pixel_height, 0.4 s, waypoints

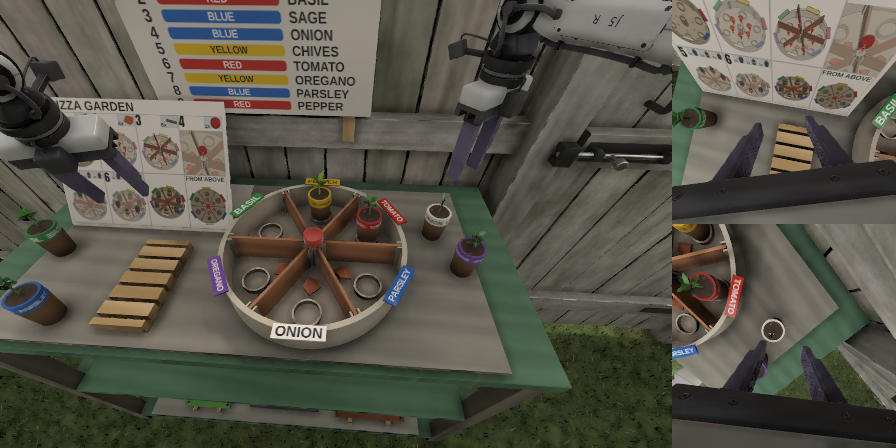R 261 321 468, 0 100 0, 81 0 59, 56. L -418 339 414, -8 94 33, 97 -1 25, 69. Base. Head -5 46. Camera 524, 0 72 69, 100 0 0

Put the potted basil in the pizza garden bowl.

R464167203 L043194179500471501500 B500500500
